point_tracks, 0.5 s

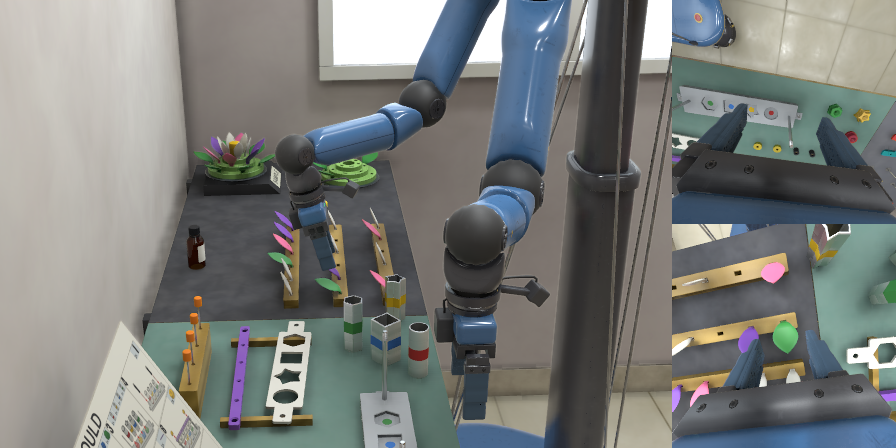R -17 63 1860, 27 88 40, 3 41 -91, 57. L 175 217 1243, 1 92 40, 2 40 -92, 94. Base. Camera 1729, -1 -92 -40
0: (309.3, 201.5, 1.812)
1: (325.9, 246.4, 1.895)
2: (326.7, 263.5, 1.825)
10: (470.8, 306.9, 1.195)
11: (473.7, 411.4, 1.191)
12: (460.6, 363.2, 1.295)
base: (0.000, 0.000, 0.000)

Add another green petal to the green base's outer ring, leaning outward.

0: (309.1, 206.8, 1.818)
1: (326.0, 251.5, 1.901)
2: (326.9, 268.5, 1.830)
10: (471.1, 306.5, 1.195)
11: (473.9, 410.9, 1.191)
12: (460.8, 362.8, 1.295)
